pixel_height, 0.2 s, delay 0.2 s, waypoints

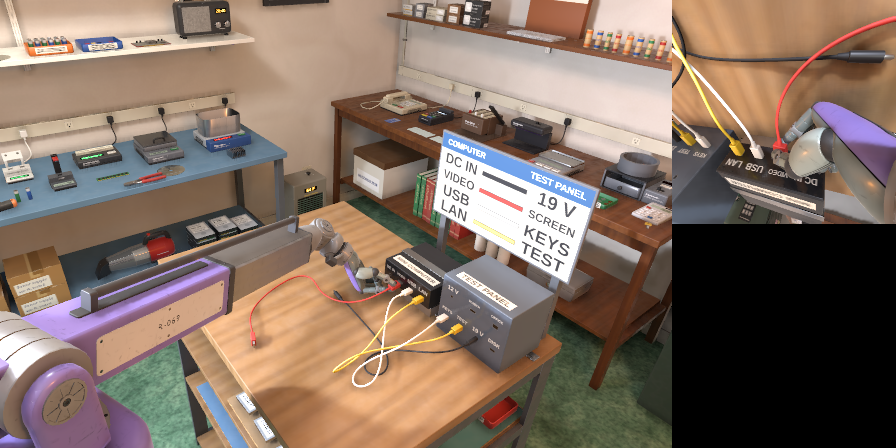R 160 773 1018, 98 2 -20, -2 100 1, 0, tips 18 42 121, 16 61 122, 7 33 70, -8 28 64, -17 31 56. Base. Camera 825, 1 50 86, 100 -2 0

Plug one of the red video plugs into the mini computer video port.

R389284052499501500500t499525487i505472489m500500500r500500500l501500501 B500500500
